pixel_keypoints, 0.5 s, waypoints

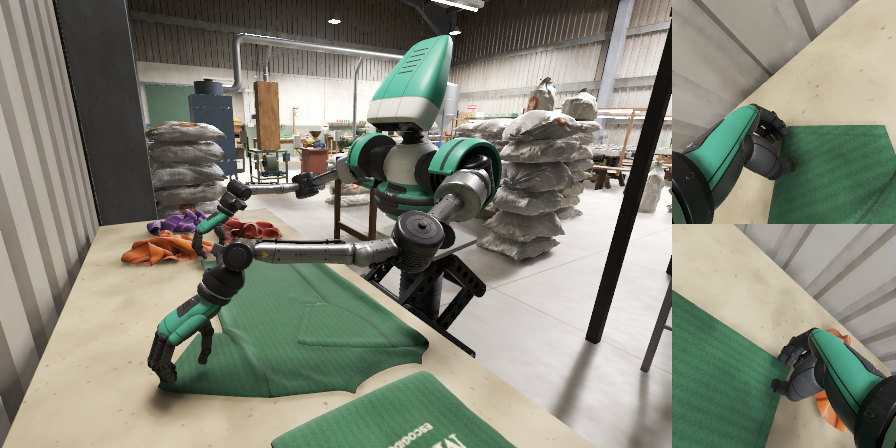R -399 94 1055, -1 96 29, -88 13 -46, 29, tips 15 25 125, 21 68 125, 4 69 126, -12 69 121, -28 71 109. L -267 248 590, -1 96 29, 87 -14 47, 36, tips 15 -22 124, 21 -73 125, 4 -72 125, -12 -73 122, -27 -75 109. Base. Camera 1268, 1 -96 -29

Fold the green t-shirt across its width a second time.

R372500507384550507368554507t500500500i500500500m500499500r500501500l500500500 L344631510370710511333726508t500500500i500500500m500500500r500500500l500500500 B500500500
